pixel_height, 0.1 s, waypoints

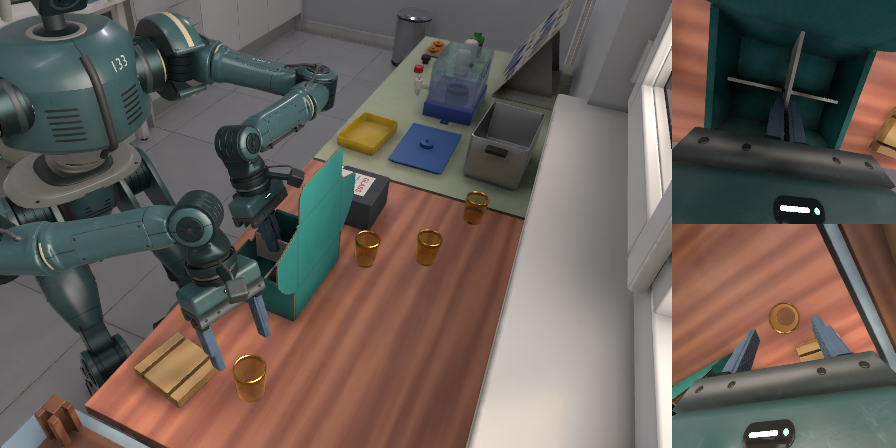R -108 628 477, 25 94 -23, -68 0 -73, 74. L -82 656 732, 29 95 -13, -43 1 -90, 3. Base. Camera 733, 3 63 77, 100 -5 0

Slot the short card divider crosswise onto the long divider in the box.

R240343105 L274250058500500500497 B500500500
